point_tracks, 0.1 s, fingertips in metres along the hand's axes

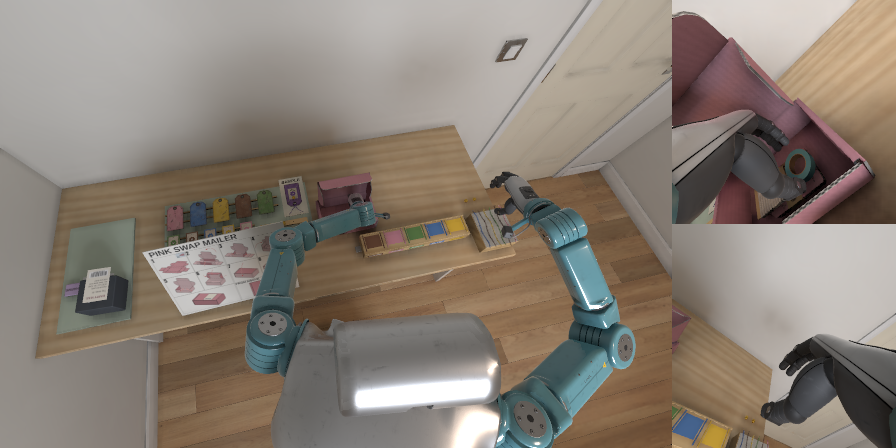R 441 -72 852, -4 11 99, -4 -99 11, 55, tips 15 12 124, 21 82 125, 4 82 126. L 78 -47 1225, -2 41 91, 23 89 -40, 55, tips 14 -13 125, 22 -83 126, 4 -84 125. Base. Camera 1151, 2 -41 -91
0: (524.0, 186.6, 0.733)
1: (497.3, 210.2, 0.848)
2: (494.6, 183.2, 0.856)
3 thumb: (0.015, 0.012, 0.124)
4 index: (0.021, 0.082, 0.125)
5 middle: (0.004, 0.082, 0.126)
10: (357.3, 196.0, 1.115)
11: (357.2, 219.5, 1.209)
12: (352.3, 202.8, 1.240)
13 thumb: (0.014, -0.013, 0.125)
14 index: (0.022, -0.083, 0.126)
15 middle: (0.004, -0.084, 0.125)
base: (0.000, 0.000, 0.000)

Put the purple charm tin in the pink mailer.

0: (523.9, 186.6, 0.733)
1: (497.2, 210.3, 0.848)
2: (494.5, 183.1, 0.856)
3 thumb: (0.015, 0.011, 0.125)
5 middle: (0.004, 0.083, 0.126)
10: (355.3, 192.4, 1.069)
11: (355.9, 218.9, 1.160)
12: (349.7, 198.1, 1.196)
13 thumb: (0.015, -0.004, 0.125)
14 index: (0.022, -0.090, 0.126)
15 middle: (0.004, -0.090, 0.126)
